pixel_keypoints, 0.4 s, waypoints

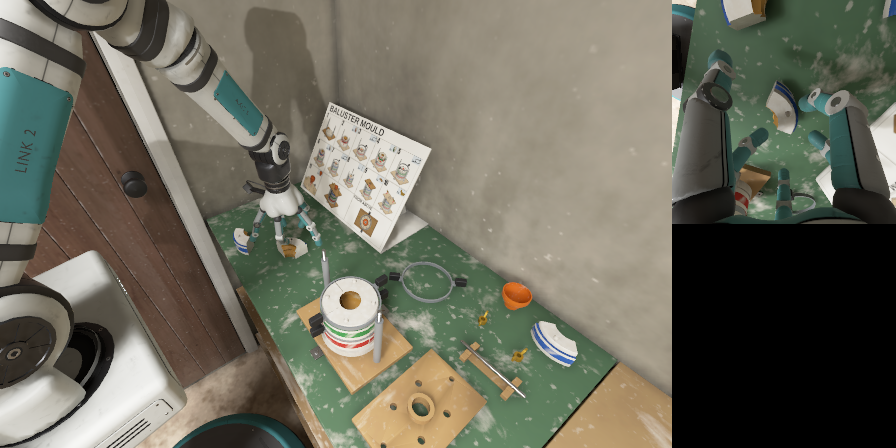R -125 21 849, 6 73 68, 98 -16 8, 135, tips 0 -95 146, 39 -13 147, 24 34 147, -53 72 147, -27 -9 147. Base. Camera 645, -6 -75 -66

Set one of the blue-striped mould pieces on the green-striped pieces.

R445462510425521509480507509t500501500i500500500m500499499r500500500l500500500 B500500500
